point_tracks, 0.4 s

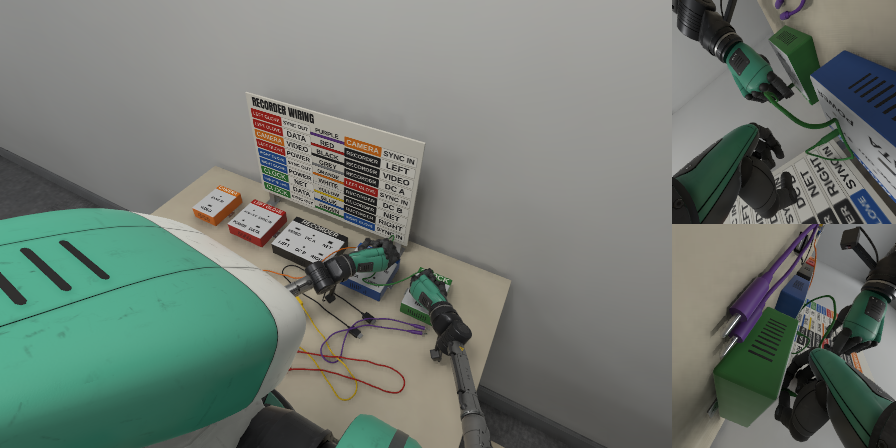R 261 145 1054, 47 -42 77, -87 -38 32, 0, tips 16 36 106, 20 55 109, 7 45 63, -10 43 56, -22 42 51. L 128 49 1049, 36 -61 71, -93 -26 25, 10, tips 17 -29 107, 18 -65 108, 6 -44 74, -10 -40 66, -21 -39 60. Base. Camera 917, -1 -71 -70
0: (417.6, 301.8, 0.961)
1: (434.5, 277.7, 1.051)
2: (427.6, 274.6, 1.057)
3: (0.016, 0.036, 0.106)
4: (0.020, 0.055, 0.109)
5: (0.007, 0.045, 0.063)
6: (-0.010, 0.043, 0.056)
7: (-0.022, 0.042, 0.051)
10: (368.9, 272.0, 0.964)
11: (376.9, 239.6, 1.053)
12: (387.7, 242.7, 1.045)
13: (0.017, -0.029, 0.107)
14: (0.018, -0.065, 0.108)
15: (0.006, -0.044, 0.074)
16: (-0.010, -0.040, 0.066)
17: (-0.021, -0.039, 0.060)
base: (0.000, 0.000, 0.000)

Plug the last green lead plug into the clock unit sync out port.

0: (417.1, 304.6, 0.969)
1: (434.0, 280.6, 1.059)
2: (427.1, 277.5, 1.066)
3: (0.020, 0.054, 0.096)
4: (0.023, 0.037, 0.096)
7: (-0.021, 0.042, 0.052)
10: (369.0, 271.9, 0.965)
11: (377.0, 239.6, 1.053)
12: (387.8, 242.7, 1.046)
14: (0.017, -0.065, 0.108)
15: (0.006, -0.044, 0.073)
